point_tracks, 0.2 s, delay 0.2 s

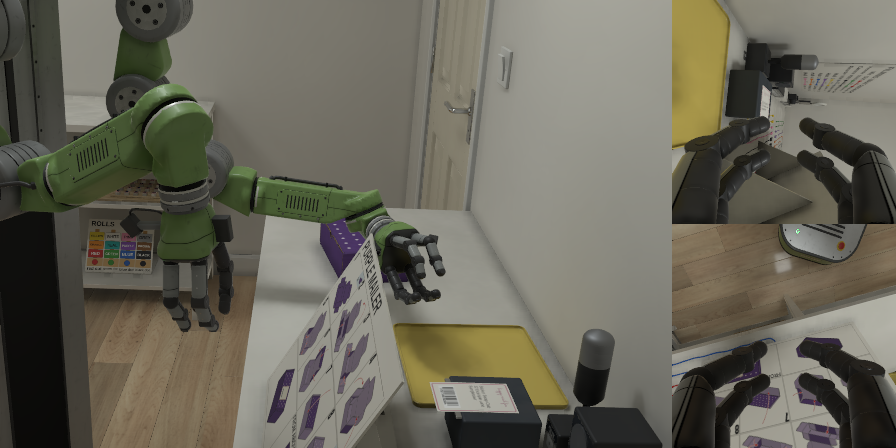R -170 114 1033, 9 92 39, 20 -40 90, 30, tips 19 -23 146, 18 23 146, -18 22 147, -18 -22 147. L 148 96 1301, 38 48 -79, 12 -87 -47, 27, tips 18 22 146, 18 -21 146, -18 -21 146, -18 22 146. Base. Camera 689, 5 -94 -34
0: (189.0, 226.4, 0.986)
1: (196.8, 321.0, 1.010)
2: (210.1, 301.9, 1.055)
3: (0.019, -0.023, 0.146)
4: (0.018, 0.023, 0.146)
5: (-0.018, 0.022, 0.147)
6: (-0.018, -0.022, 0.147)
10: (393.6, 244.9, 1.395)
11: (428.5, 269.5, 1.289)
12: (423.5, 293.8, 1.312)
13: (0.018, 0.022, 0.146)
14: (0.018, -0.021, 0.146)
15: (-0.018, -0.021, 0.146)
16: (-0.018, 0.022, 0.146)
base: (0.000, 0.000, 0.000)

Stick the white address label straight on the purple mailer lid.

0: (188.6, 227.0, 0.985)
1: (196.4, 321.7, 1.009)
2: (209.8, 302.4, 1.054)
4: (0.018, 0.023, 0.147)
5: (-0.018, 0.023, 0.147)
6: (-0.018, -0.023, 0.147)
10: (377.8, 293.2, 1.342)
11: (409.3, 320.0, 1.232)
12: (405.2, 345.7, 1.253)
13: (0.018, 0.022, 0.147)
14: (0.018, -0.022, 0.146)
15: (-0.018, -0.022, 0.146)
